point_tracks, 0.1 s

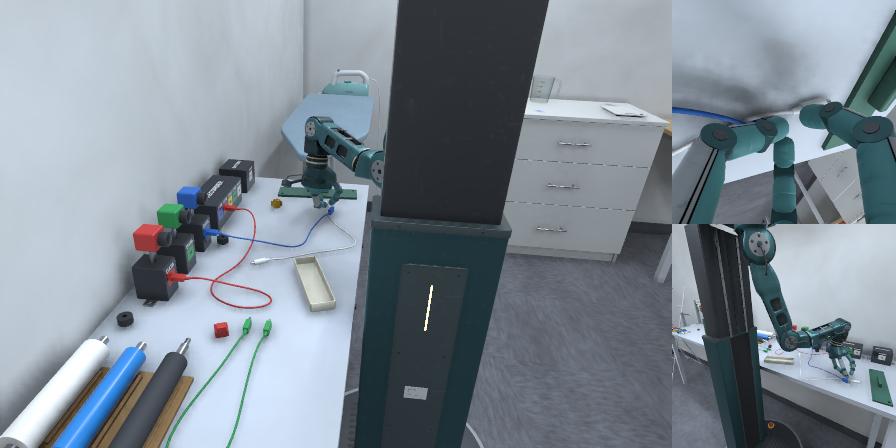R -32 -64 1385, 15 57 81, 34 -80 50, 14, tips 0 -5 150, 20 12 153, -15 9 153. Base. Camera 596, 4 -89 -45
0: (317.0, 175.1, 1.289)
1: (322.2, 205.9, 1.377)
2: (326.1, 197.1, 1.394)
3: (0.000, -0.005, 0.150)
4: (0.020, 0.012, 0.153)
5: (-0.015, 0.009, 0.153)
base: (0.000, 0.000, 0.000)

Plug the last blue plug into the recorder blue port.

0: (317.3, 176.6, 1.290)
1: (322.3, 207.2, 1.378)
2: (326.3, 198.5, 1.395)
